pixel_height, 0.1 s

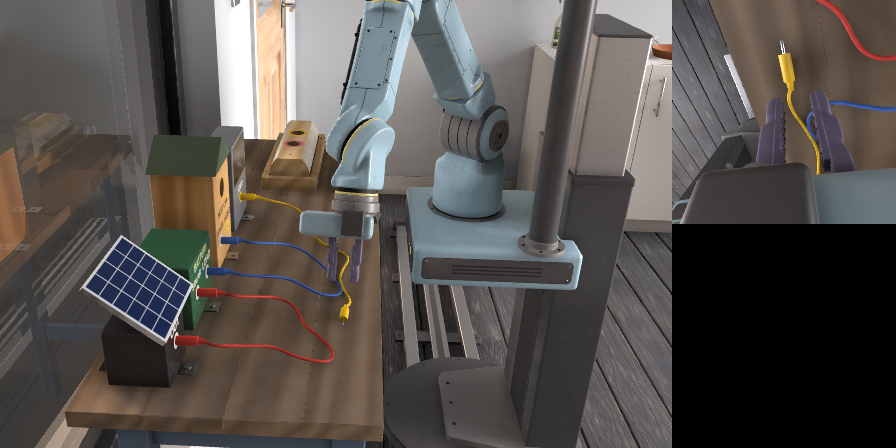R 30 492 877, -6 93 -35, -99 -2 12, 21. Base. Camera 553, 1 43 91, 100 -2 0

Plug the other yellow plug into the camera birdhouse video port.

R351274060500499500500
